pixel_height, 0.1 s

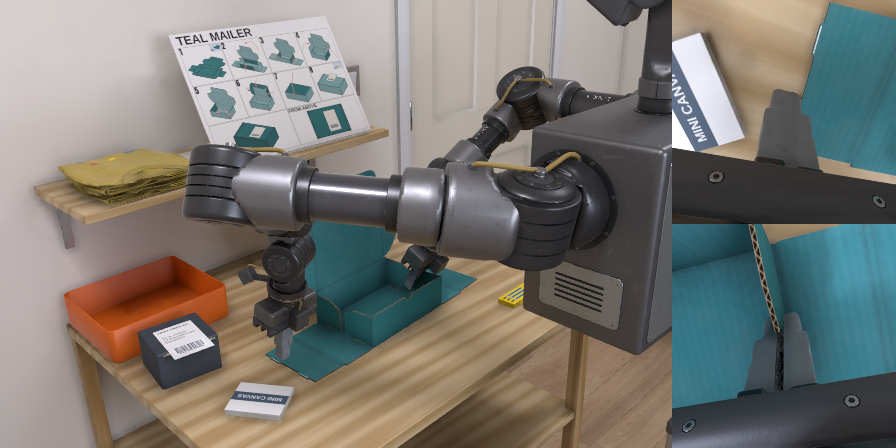R 132 684 1340, -34 88 33, 70 0 71, 2. L -134 660 1045, -15 98 14, 68 0 73, 0. Camera 714, -2 37 93, 100 6 0

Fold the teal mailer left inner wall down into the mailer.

R410283025500500500498 L281351052500503501500
